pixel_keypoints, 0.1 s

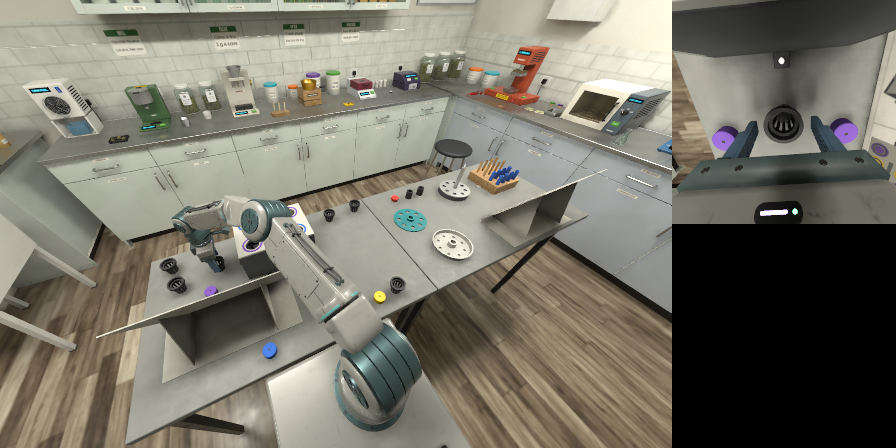R -469 144 873, 0 70 71, 43 64 -64, 76. Base. Camera 1623, 0 -71 -71

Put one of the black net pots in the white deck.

R367524500379544490381564511 B500500500
